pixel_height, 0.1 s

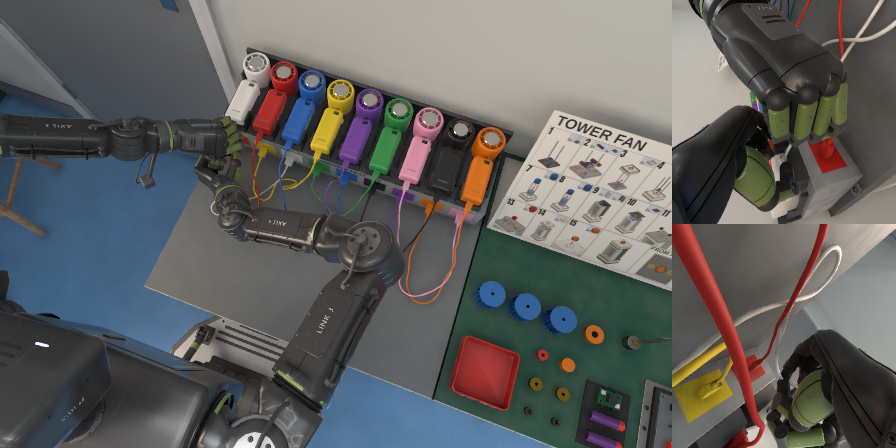R -239 877 472, 12 5 99, -85 52 8, 0, tips 18 40 106, 19 50 107, 7 45 63, -10 43 56, -22 42 51. L -231 855 503, 32 60 73, -92 2 39, 9, tips 17 -30 106, 18 -64 108, 7 -44 74, -10 -40 66, -22 -39 59. Base. Camera 951, 1 95 32, 100 -1 0

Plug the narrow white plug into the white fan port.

R228146073t500509495i502492495m500500500r500500500l500500500 L229129095500500500501t500500500i500500500m500500499r500500500l500500500 B500500500
